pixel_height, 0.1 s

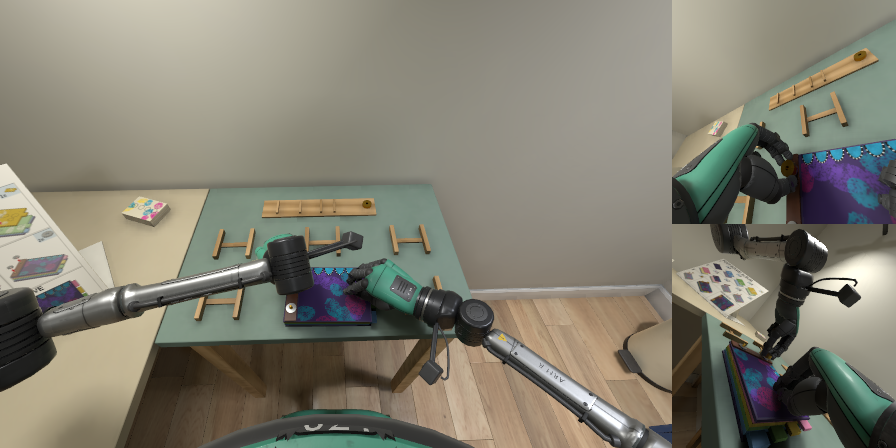R 34 528 264, -55 76 35, -65 -65 39, 0, tips 14 48 122, 23 53 127, 4 51 126, -13 47 122, -27 49 109. L -89 515 299, -1 100 0, 40 0 -92, 21, tips 15 -28 125, 24 -65 125, 7 -63 126, -10 -40 66, -22 -39 60. Base. Head 0 48. Camera 565, 0 77 64, 100 0 0

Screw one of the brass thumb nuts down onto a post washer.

R352292029498500499500t501500501i498491497m501496499r500500500l500500500 L291271049500503500496t500501500i500504500m500502500r500500499l500500500 B500500500 E499500
